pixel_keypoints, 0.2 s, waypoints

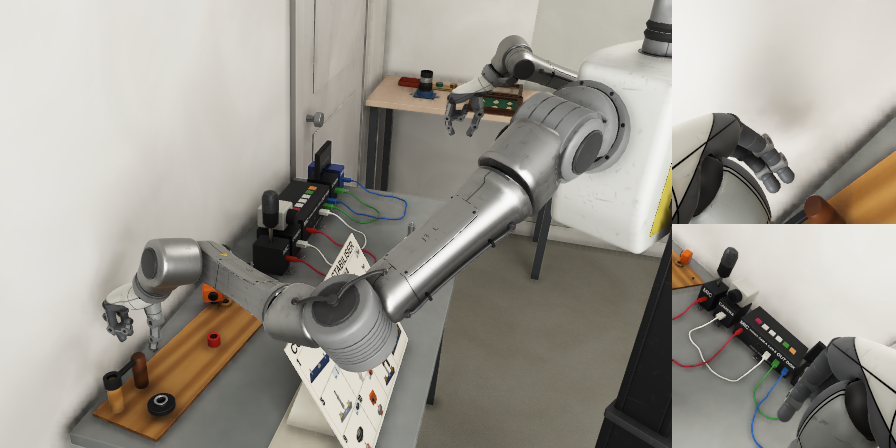R 329 -246 1660, -2 88 48, -99 -10 14, 16, tips 15 28 134, 16 73 135, 7 46 80, -11 43 71. L -361 208 1156, -3 88 48, 90 24 -38, 51, tips 13 -17 134, 25 -84 135, 7 -84 135, -11 -44 71. Base. Camera 1703, 3 -88 -48

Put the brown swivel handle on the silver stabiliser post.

R628293500627360500617359500t500500500i501500500m500500500r500500500 L274609478299701479266681479t500500500i500500500r500500500 B500500500
